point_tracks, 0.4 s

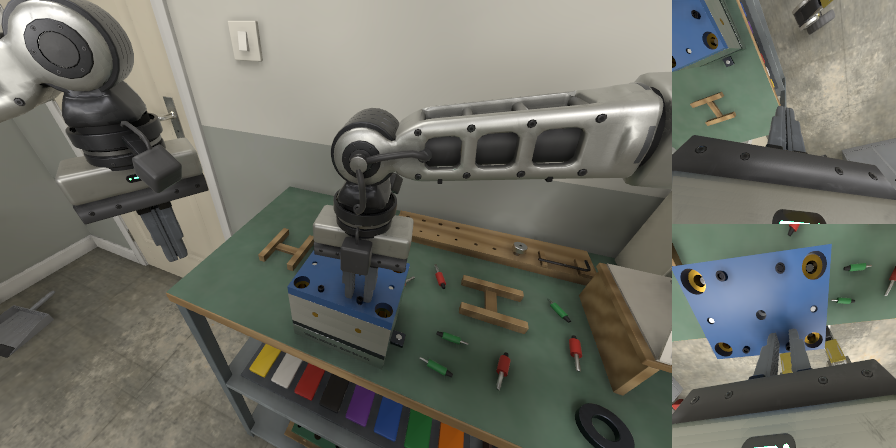R 33 93 389, 1 81 59, 96 16 -23, 16. L -198 29 336, 0 80 60, -82 34 -45, 0. Base. Head 11 36. Camera 445, 0 -80 -59
0: (362.7, 220.1, 0.318)
1: (346.1, 286.0, 0.394)
2: (370.6, 291.5, 0.385)
10: (129.0, 154.0, 0.264)
11: (164.4, 250.2, 0.332)
12: (182.2, 243.9, 0.341)
base: (0.000, 0.000, 0.000)
head: (0.193, 0.637)

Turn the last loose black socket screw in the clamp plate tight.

0: (370.8, 230.4, 0.302)
1: (351.7, 298.3, 0.376)
2: (377.2, 301.2, 0.371)
10: (128.4, 154.1, 0.264)
11: (161.7, 251.1, 0.330)
12: (183.9, 243.3, 0.342)
base: (0.000, 0.000, 0.001)
head: (0.191, 0.637)
